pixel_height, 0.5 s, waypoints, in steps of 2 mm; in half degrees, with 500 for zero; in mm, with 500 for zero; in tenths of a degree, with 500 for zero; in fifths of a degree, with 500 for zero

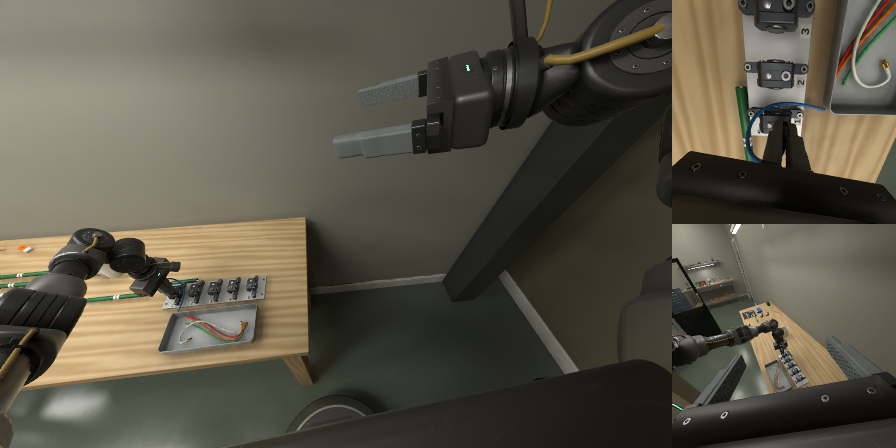R 27 104 266, -92 29 27, 26 -7 96, 110. L -568 712 358, 0 100 0, -8 0 -100, 7. Base. Head -9 47. Camera 1630, 0 73 69, 100 0 0

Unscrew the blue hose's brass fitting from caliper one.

R358117763 L168290459500495500523 B500500500
